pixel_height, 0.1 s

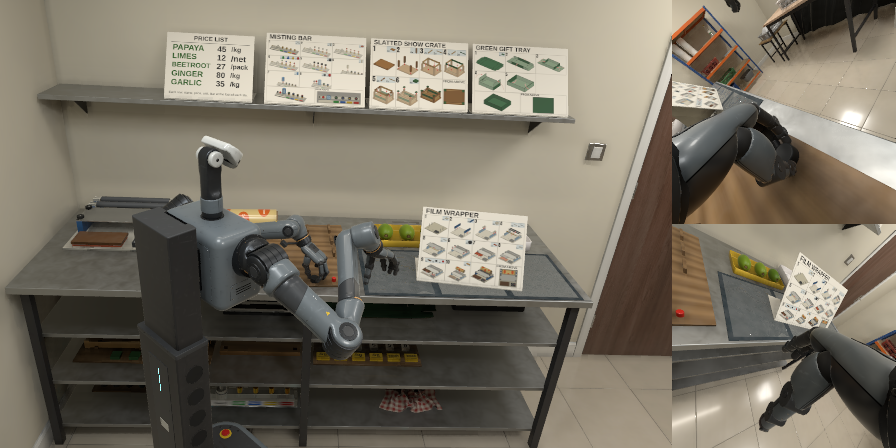R 191 930 1556, 0 100 0, 68 0 73, 96, tips 16 -10 123, 29 103 124, 6 104 125, -18 104 121. L -24 1102 1802, -1 100 0, -91 -1 41, 24, tips 16 -27 123, 25 -67 124, 6 -68 124, -13 -40 63. Base. Camera 1131, 2 43 90, 100 -6 0

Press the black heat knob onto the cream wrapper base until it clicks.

R376274201500500500499t500500500i500500500m500500500r500500500 L313276029500500500485t504469488i499517495m500516494r500500497 B500500500
